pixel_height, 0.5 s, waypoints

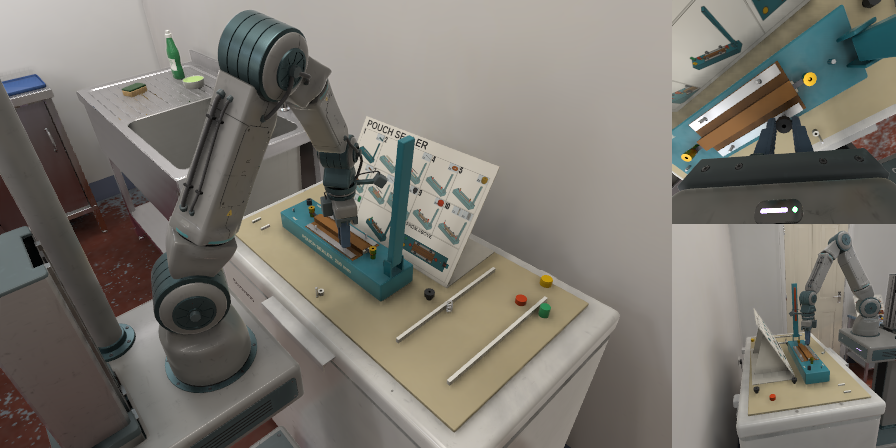R -22 658 862, 0 100 0, 19 0 -98, 22. Base. Camera 764, -4 58 81, 100 6 0

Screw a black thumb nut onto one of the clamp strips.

R344241096500500500492 B500500500
